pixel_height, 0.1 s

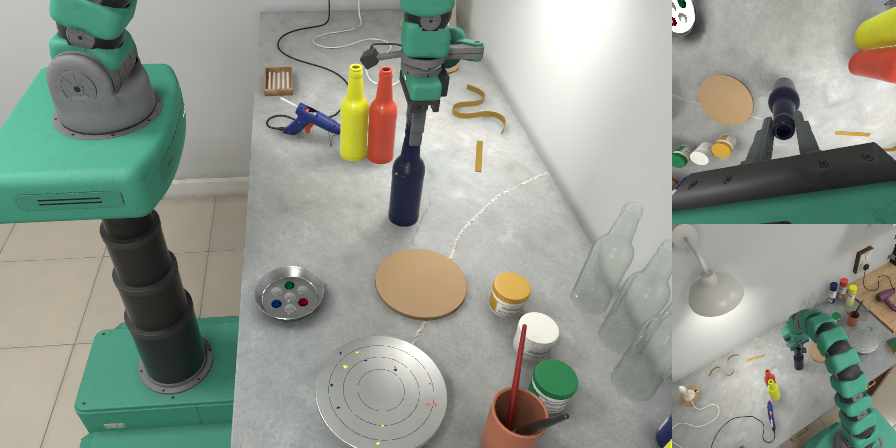R 138 538 820, 0 100 -1, -7 1 100, 28. Camera 737, 0 68 74, 100 0 0

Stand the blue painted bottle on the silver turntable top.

R413129205500500500473
